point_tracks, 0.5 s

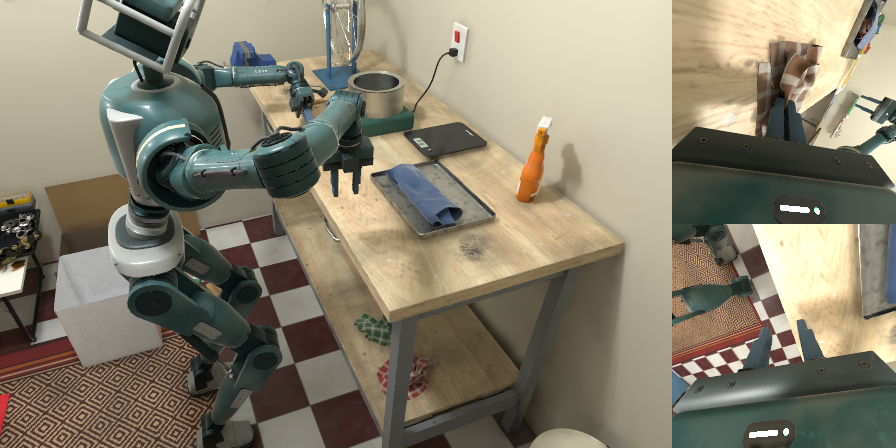R 21 -79 1140, 0 75 66, 97 -15 18, 36. L -78 -307 1612, 28 93 -24, 20 -30 -93, 4. Base. Camera 1647, -1 -79 -61
0: (345.3, 143.2, 1.061)
1: (332.5, 189.9, 1.135)
2: (356.2, 186.6, 1.145)
10: (300.9, 95.4, 1.641)
11: (311.3, 125.9, 1.601)
12: (310.2, 129.4, 1.623)
base: (0.000, 0.000, 0.000)

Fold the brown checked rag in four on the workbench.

0: (345.3, 143.3, 1.061)
1: (332.4, 190.0, 1.135)
2: (356.2, 186.7, 1.145)
10: (301.0, 96.2, 1.643)
11: (311.7, 125.9, 1.597)
12: (309.8, 131.4, 1.633)
